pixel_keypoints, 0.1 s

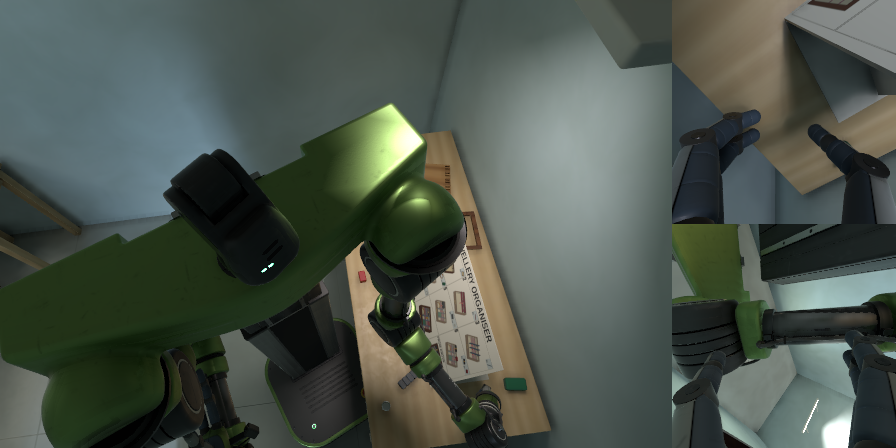R -263 318 708, -33 -92 -23, -21 -16 96, 126, tips 0 -75 146, 12 74 147, -12 74 147. L 409 539 1161, 7 41 91, 52 -79 31, 52, tips 0 35 145, 12 -34 147, -12 -34 147. Base. Camera 2184, -4 -46 -88

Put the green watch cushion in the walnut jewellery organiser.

R380839500348802500359729500 L677759509662737512662781504t500500500i500500500m500500500 B500500500
